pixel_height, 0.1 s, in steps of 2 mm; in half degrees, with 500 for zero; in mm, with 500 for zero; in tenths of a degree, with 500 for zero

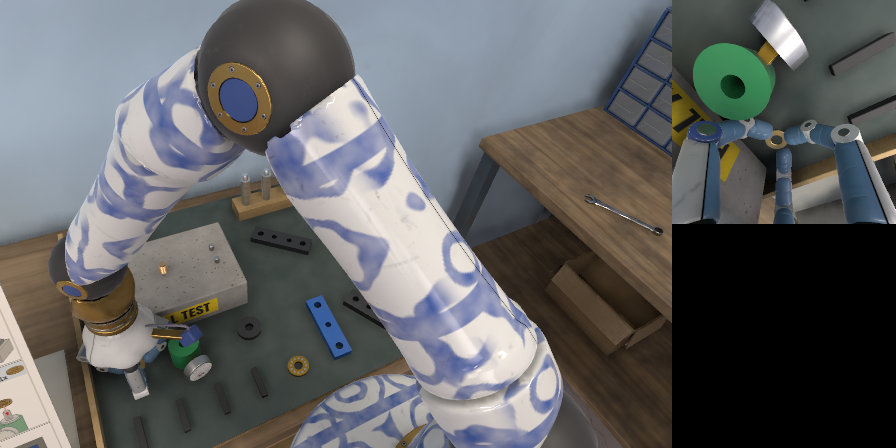R -212 662 301, 0 100 0, -52 0 -85, 20, tips 0 -22 132, 8 4 132, -19 11 132. Base. Camera 1453, 8 73 68, 99 -11 0

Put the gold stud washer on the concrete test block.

R137371395500500500485t500504498i497498497m505497498
